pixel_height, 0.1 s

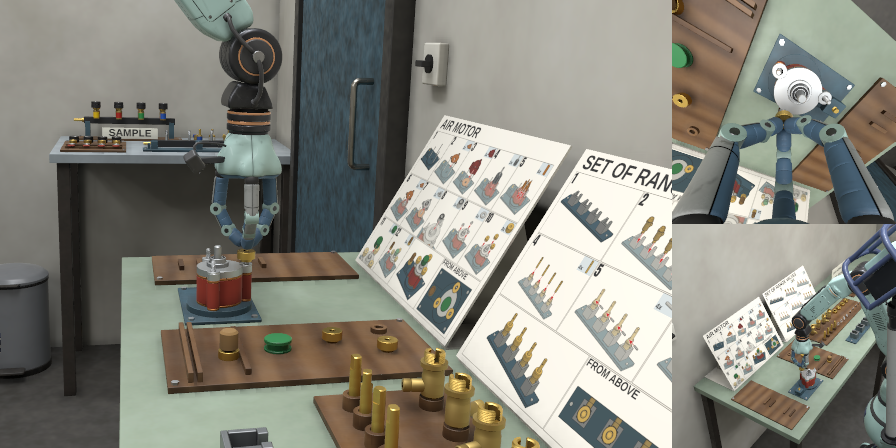R -115 266 1088, 0 100 0, -25 0 97, 3, tips 0 -10 145, 8 4 144, -8 4 145. Base. Camera 364, 1 22 98, 100 -4 0

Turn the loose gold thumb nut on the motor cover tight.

R245237097500500500497t500498501i503502502m498502502 B500500500
